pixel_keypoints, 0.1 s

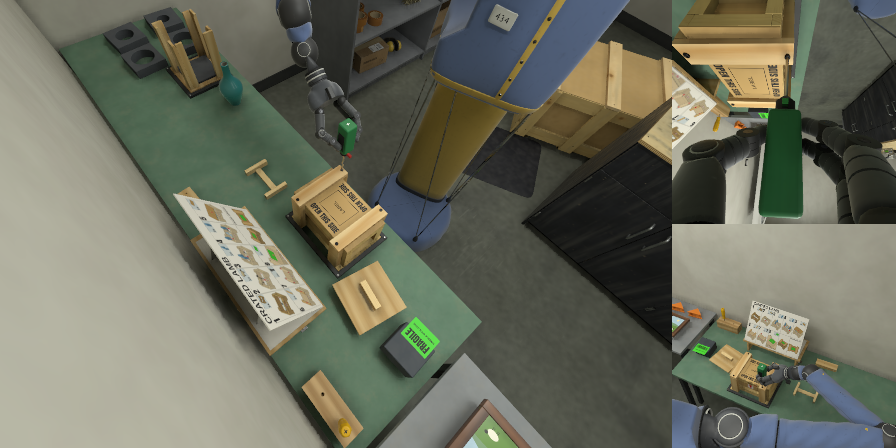R 26 -256 925, 43 85 31, 80 -52 29, 36, tips 0 -29 176, 15 28 177, -15 30 178. Base. Camera 1059, 6 -43 -90

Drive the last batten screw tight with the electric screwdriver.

R490319506502380509513371504t500522492i500485496m500483495 B500500500
